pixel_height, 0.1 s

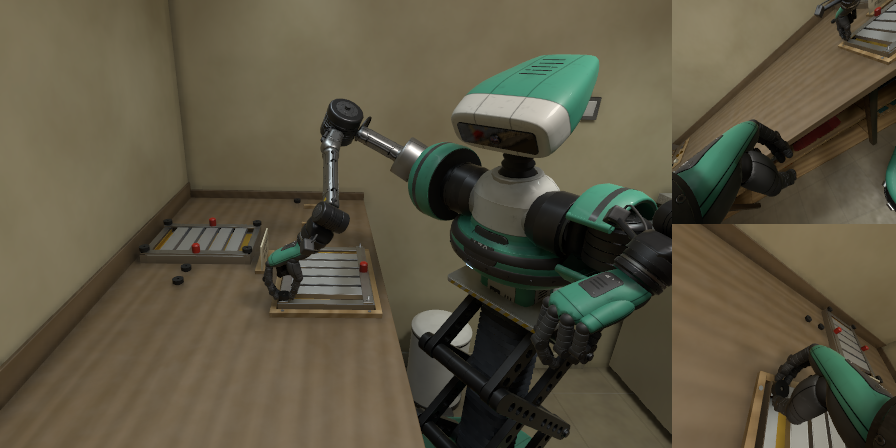R -108 526 856, 0 100 0, -97 0 26, 18, tips 14 29 124, 24 61 125, 7 64 125, -10 42 56, -22 42 51. L 318 378 474, 1 100 1, 100 -1 5, 16, tips 15 -31 125, 23 -61 126, 7 -62 126, -10 -40 66, -21 -39 59. Base. Camera 573, 1 38 93, 100 -3 0

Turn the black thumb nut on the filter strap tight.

R282292046500525500486t505528489i497486495m499487494r500500500l500500500 L561354194500500500501t500500500m500500500r500500500l500500499 B500500500
